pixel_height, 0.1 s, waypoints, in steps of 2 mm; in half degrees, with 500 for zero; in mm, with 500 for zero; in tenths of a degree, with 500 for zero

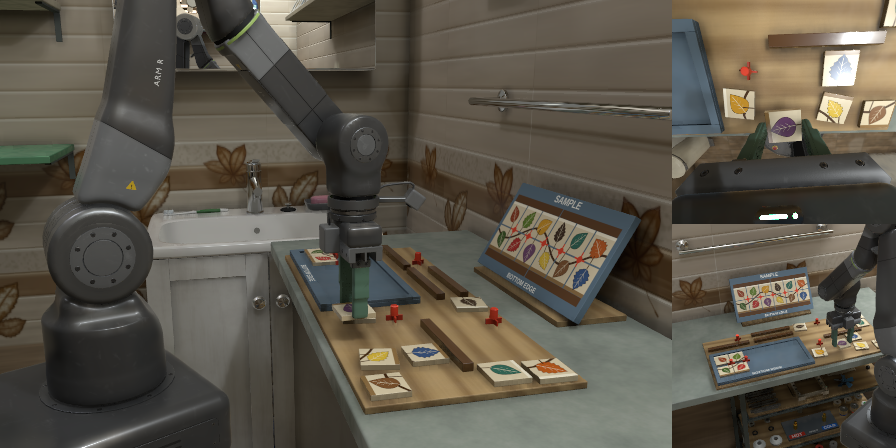R 22 302 845, 0 100 0, 27 0 -96, 50. Base. Camera 1215, 0 22 98, 100 1 0

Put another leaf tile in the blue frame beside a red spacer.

R338266462500420501499 B500500500
